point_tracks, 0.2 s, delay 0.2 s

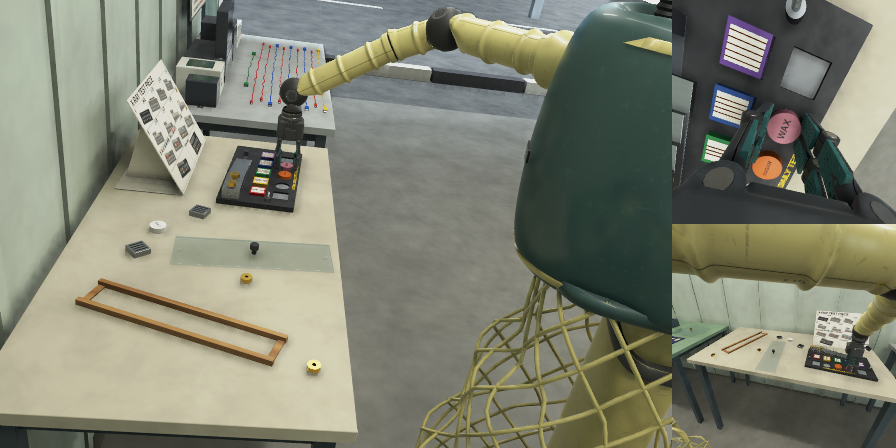R -156 -196 1966, -13 87 48, 99 8 12, 39. Base. Camera 835, 13 -87 -48
0: (289.5, 125.9, 1.908)
1: (276.7, 160.5, 1.962)
2: (295.1, 162.3, 1.969)
base: (0.000, 0.000, 0.000)

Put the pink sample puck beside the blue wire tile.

0: (289.8, 125.9, 1.908)
1: (275.2, 160.3, 1.962)
2: (297.1, 162.4, 1.970)
